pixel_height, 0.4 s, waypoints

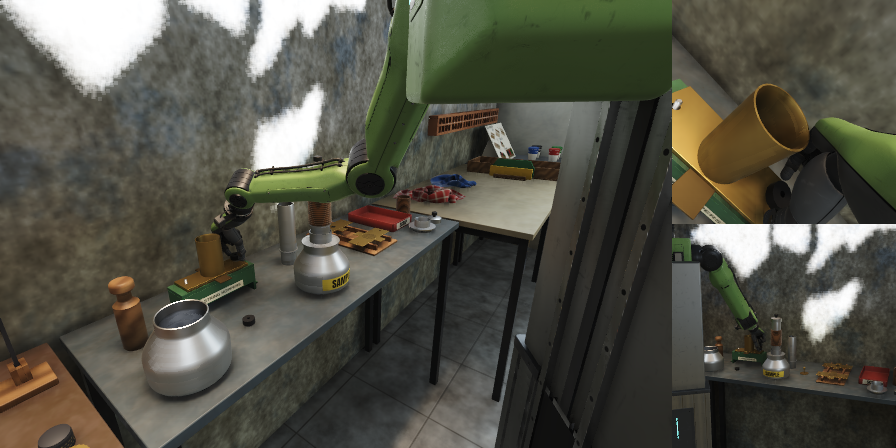R -269 374 818, 14 97 19, -82 0 58, 22, tips 16 21 125, 15 72 125, 6 44 73, -10 40 65. Base. Camera 480, -1 34 94, 100 2 0

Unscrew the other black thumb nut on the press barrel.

R234253104488530512501t501500500i500500500m500500501r500500501
